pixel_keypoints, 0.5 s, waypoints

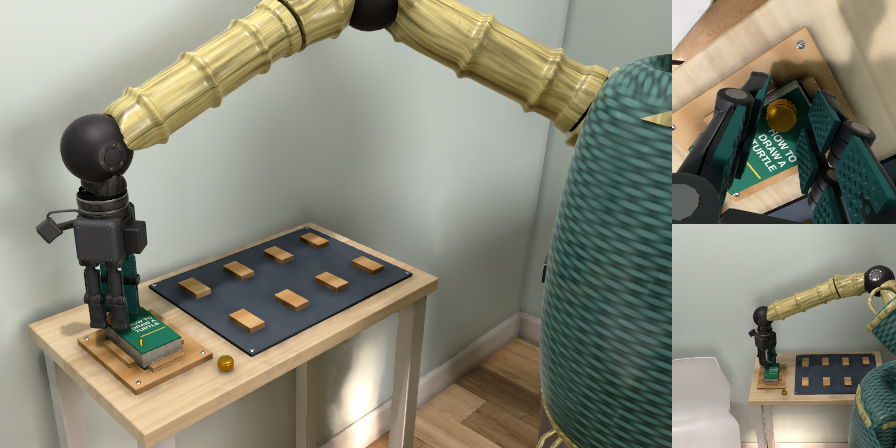R -307 117 940, -3 92 40, 6 -40 92, 32. Camera 551, 3 -92 -40

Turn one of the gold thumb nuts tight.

R271507499293633512267616488
